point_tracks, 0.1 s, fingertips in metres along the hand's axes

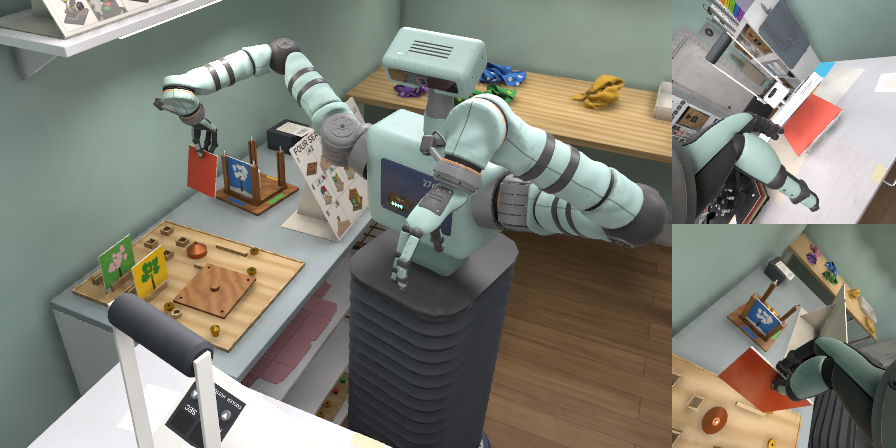R -351 -185 1652, -14 91 39, 63 -22 74, 0, tips 13 35 104, 20 45 105, 5 46 105. L 116 53 871, 0 83 55, 66 -41 63, 81, tips 13 10 103, 18 -89 104, 3 -90 105. Base. Camera 1036, 0 -83 -55
0: (204.8, 108.5, 1.605)
1: (199.1, 153.5, 1.645)
2: (205.0, 152.4, 1.660)
3 thumb: (0.013, 0.035, 0.104)
4 index: (0.020, 0.045, 0.105)
5 middle: (0.005, 0.046, 0.105)
10: (425.7, 186.2, 0.804)
11: (438.3, 245.1, 0.902)
12: (397.0, 277.8, 0.839)
13 thumb: (0.013, 0.010, 0.103)
14 index: (0.018, -0.089, 0.104)
15 middle: (0.003, -0.090, 0.105)
base: (0.000, 0.000, 0.000)

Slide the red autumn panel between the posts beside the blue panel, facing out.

0: (204.4, 108.6, 1.605)
1: (198.7, 153.6, 1.645)
2: (204.7, 152.6, 1.660)
3 thumb: (0.014, 0.044, 0.100)
4 index: (0.019, 0.039, 0.103)
5 middle: (0.004, 0.042, 0.102)
10: (424.6, 186.0, 0.805)
11: (437.4, 245.0, 0.903)
12: (396.0, 277.6, 0.839)
base: (0.006, 0.022, -0.110)
